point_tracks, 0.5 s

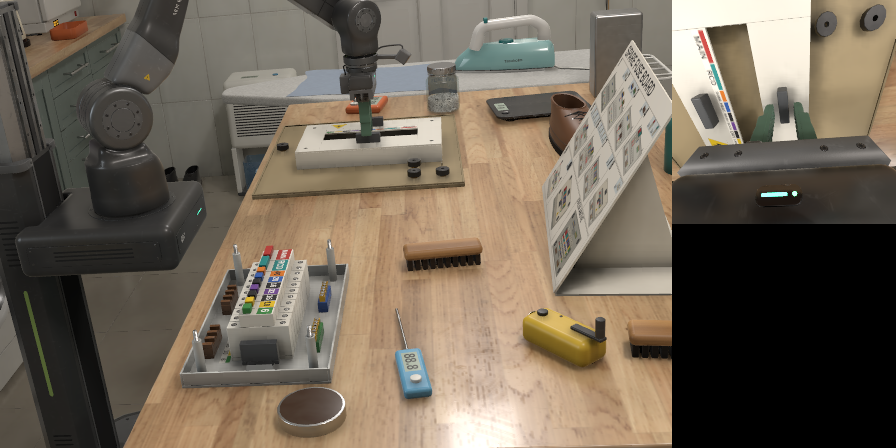R 63 -199 1829, 10 92 38, -10 39 -92, 26. Base. Camera 1460, -10 -92 -38
0: (360.7, 69.1, 1.784)
1: (366.5, 123.3, 1.850)
2: (365.0, 129.8, 1.809)
base: (0.000, 0.000, 0.000)

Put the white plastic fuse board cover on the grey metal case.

0: (361.5, 78.6, 1.792)
1: (367.3, 132.3, 1.858)
2: (365.8, 138.9, 1.816)
